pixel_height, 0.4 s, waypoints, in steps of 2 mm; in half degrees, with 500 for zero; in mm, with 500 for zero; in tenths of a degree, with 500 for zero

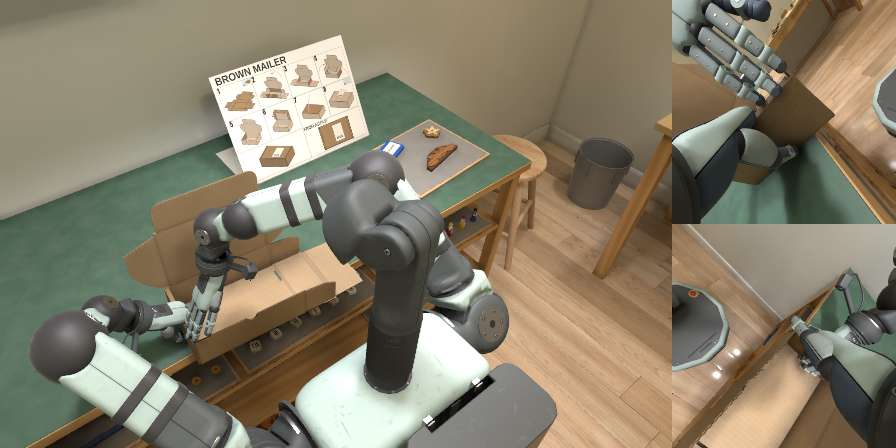R -193 848 632, 41 89 19, -74 45 -50, 26, tips 47 87 62, 22 121 81, 4 131 83, -15 121 82. L -296 939 634, 14 99 9, -79 16 -59, 3, tips 11 -34 104, 14 -49 105, 3 -51 105, -10 -53 101. Base. Camera 1753, 1 70 72, 100 -1 0

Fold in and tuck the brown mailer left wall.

R232309452501500497499t501499500m498500498r500500500 L186340401499499500497t505471483i503519491m501510495r500502499 B500500500
